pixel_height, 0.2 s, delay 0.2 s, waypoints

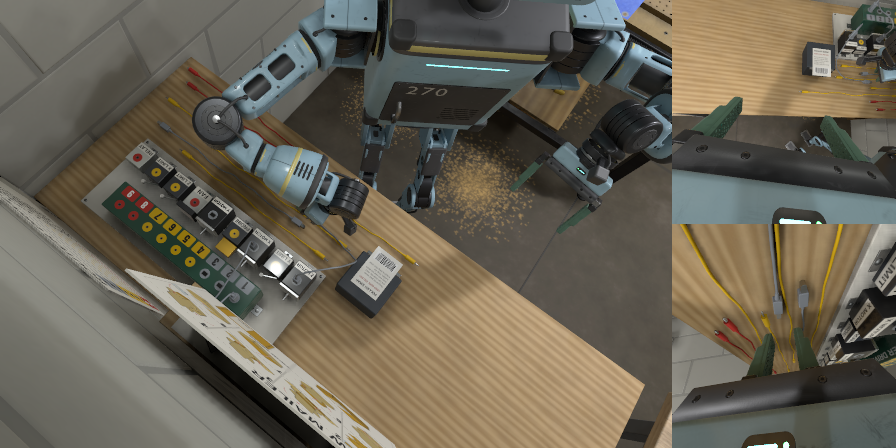R -1 1064 427, -45 84 29, -54 0 -84, 28. L 467 809 329, -43 81 -40, -68 1 73, 110. Base. Camera 1140, 7 94 33, 100 -7 0

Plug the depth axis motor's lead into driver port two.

R305201075499500500500 L539205331 B500500500
